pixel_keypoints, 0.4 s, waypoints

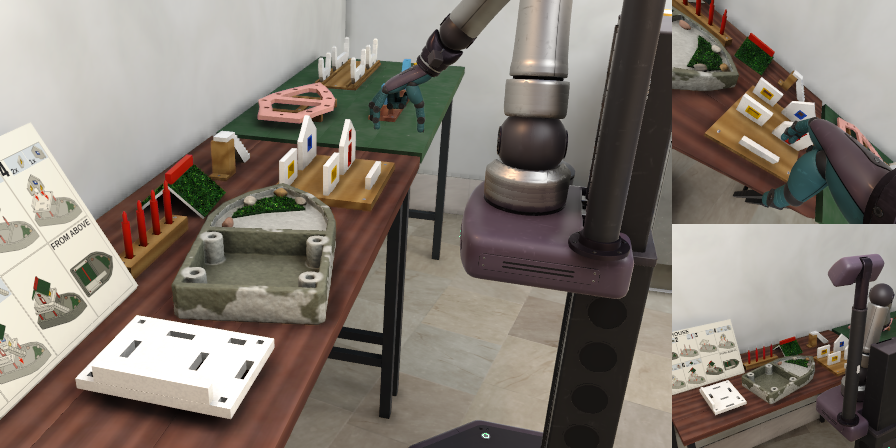R 137 -220 1588, -1 90 43, -96 -13 26, 83, tips 15 -3 124, 23 93 125, 6 97 125, -10 40 66, -21 39 60. Camera 635, 1 -90 -43

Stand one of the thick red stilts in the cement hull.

R528276475543361479512356474t500520500i501482500m501481500r500500499l500500500
